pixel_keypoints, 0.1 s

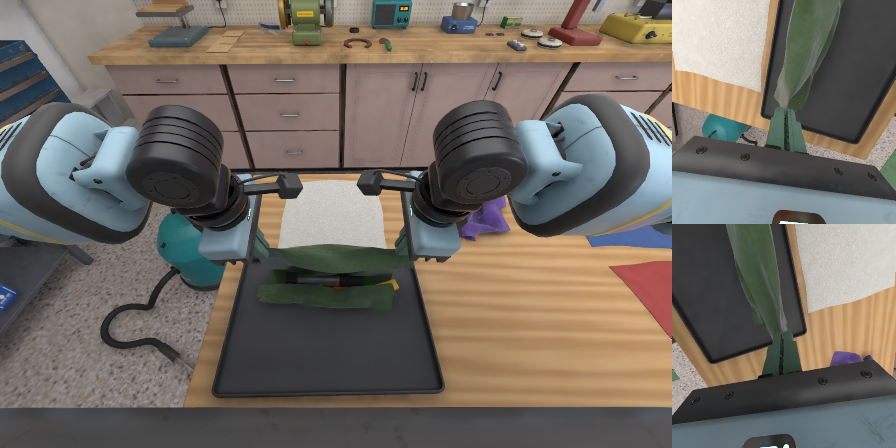R 109 36 422, -10 48 87, 2 -87 49, 2. L -123 40 421, 10 48 87, 1 87 -49, 3. Base. Head 0 49. Camera 1358, 0 -66 -75

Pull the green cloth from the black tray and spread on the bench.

R604460453569528474568513467 L382467453420538468422514472
